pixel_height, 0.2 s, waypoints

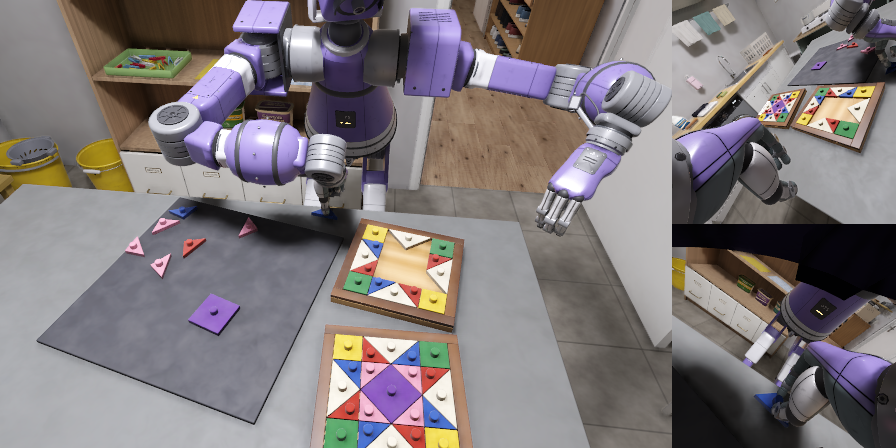R -18 606 731, 0 100 0, 12 0 99, 4, tips 15 30 125, 16 55 126, 7 44 70, -10 41 62. L 383 488 554, 0 100 0, 73 0 68, 25, tips 15 -27 124, 21 -67 125, 4 -67 125, -12 -67 122. Base. Camera 638, 0 67 74, 100 -1 0

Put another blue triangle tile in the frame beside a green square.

R325206037500500500496t501505499i501495498m500500500r500500500 L550217151500500500499t500500500i500500499m500501500r500500500 B500500500
